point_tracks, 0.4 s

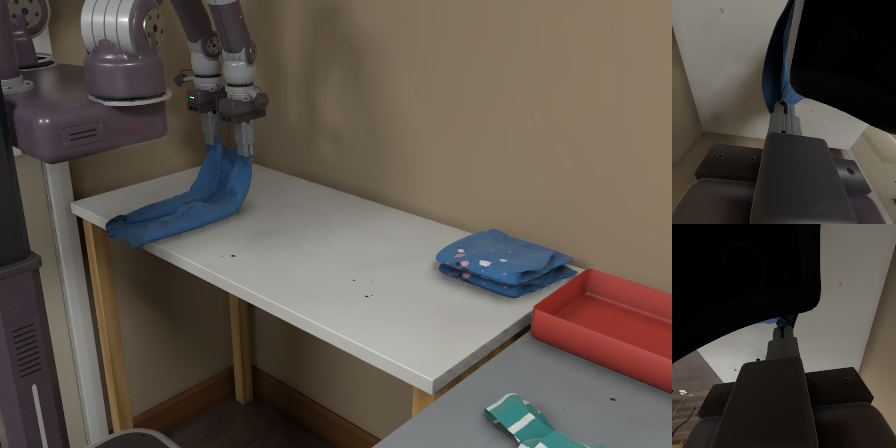R -207 -169 1675, 2 92 39, 68 -29 67, 3. L -296 -204 1754, 0 92 38, -69 27 -67, 3. Base. Camera 624, 0 -92 -38
0: (240.9, 97.1, 1.628)
1: (240.5, 150.2, 1.667)
2: (248.1, 147.9, 1.682)
10: (207.9, 87.8, 1.708)
11: (207.2, 138.7, 1.746)
12: (214.9, 136.8, 1.761)
base: (0.000, 0.000, 0.000)

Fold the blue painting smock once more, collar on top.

0: (240.2, 96.2, 1.626)
1: (240.2, 149.2, 1.666)
2: (246.9, 147.2, 1.679)
10: (207.0, 87.6, 1.706)
11: (206.4, 138.5, 1.744)
12: (213.9, 136.7, 1.759)
